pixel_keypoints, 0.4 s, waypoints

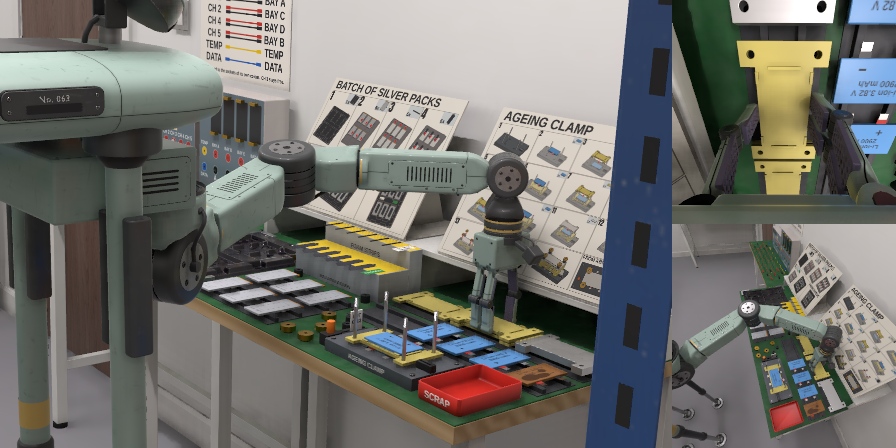R 272 158 1902, -4 97 23, -79 12 -60, 55. Base. Camera 1424, 4 -97 -23

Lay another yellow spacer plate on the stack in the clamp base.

R663526497670623496643633499 B500500500
